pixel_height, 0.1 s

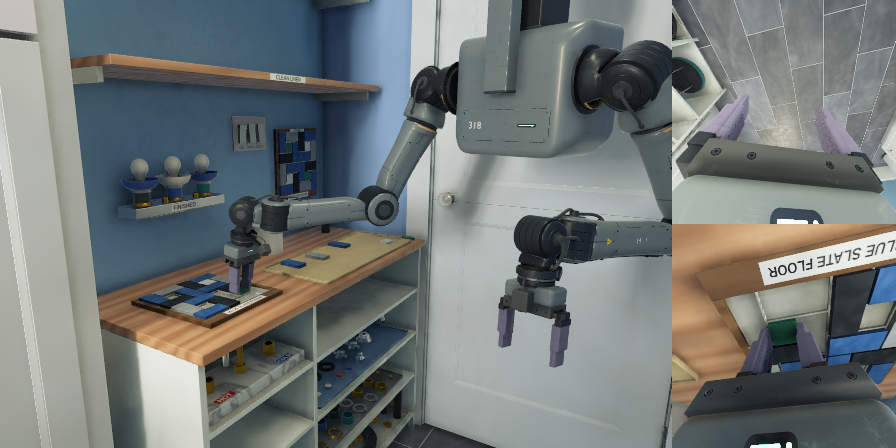R -259 435 1242, -12 99 8, -52 0 -85, 36. L 352 410 818, -4 99 -9, 57 -5 -82, 94. Base. Camera 465, 0 21 98, 100 0 0

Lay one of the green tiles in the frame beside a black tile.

R239285030500500500510 L529348055
